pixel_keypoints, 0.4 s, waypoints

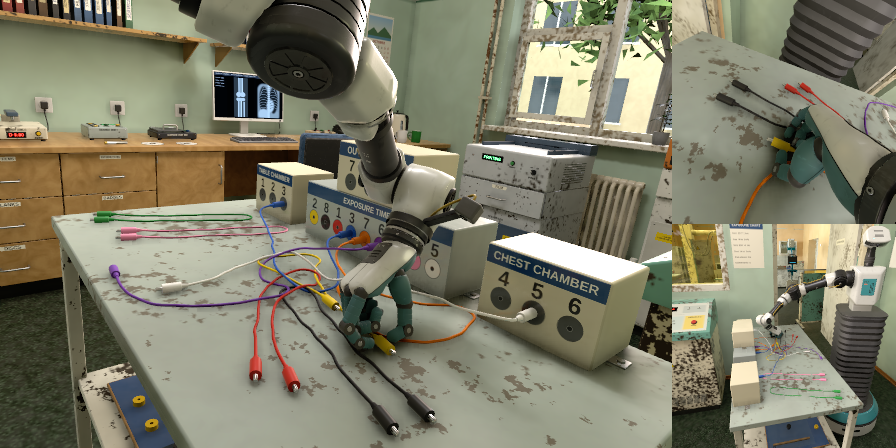R 57 159 590, 7 100 1, -88 7 -48, 10, tips 17 29 106, 18 65 108, 6 43 74, -10 40 66, -21 39 60. Base. Camera 1109, 8 -96 -27

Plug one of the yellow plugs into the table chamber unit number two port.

R537546500551683497536687503t500505500i501493500m500500500r500500500l500500500 B500500500
